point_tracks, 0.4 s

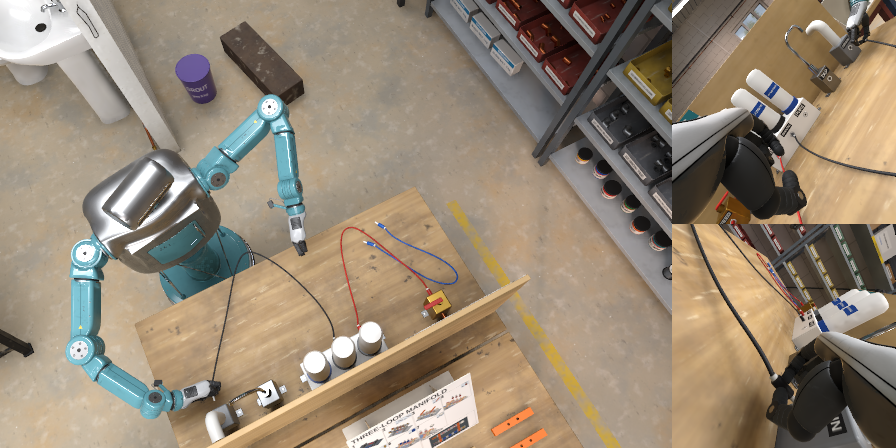R -417 580 1780, 37 43 82, 84 -53 -10, 1, tips 18 35 106, 19 58 108, 7 45 62. L -115 86 1825, 21 64 74, -11 -73 67, 14, tips 18 -27 106, 17 -67 108, 6 -43 74. Base. Camera 1897, -3 -38 -93
0: (192.3, 386.6, 1.681)
1: (210.6, 394.2, 1.781)
2: (215.7, 391.1, 1.779)
3: (0.018, 0.035, 0.106)
4: (0.019, 0.058, 0.108)
5: (0.007, 0.045, 0.062)
10: (292.7, 225.7, 1.736)
11: (301.8, 243.9, 1.836)
12: (302.4, 251.3, 1.813)
13: (0.018, -0.027, 0.106)
14: (0.017, -0.067, 0.108)
15: (0.006, -0.043, 0.074)
base: (0.000, 0.000, 0.000)

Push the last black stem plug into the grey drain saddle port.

0: (195.3, 393.7, 1.674)
1: (213.5, 401.0, 1.773)
2: (218.4, 398.1, 1.771)
3: (0.019, 0.045, 0.101)
4: (0.021, 0.048, 0.101)
5: (0.007, 0.045, 0.063)
13: (0.017, -0.026, 0.106)
15: (0.006, -0.043, 0.073)
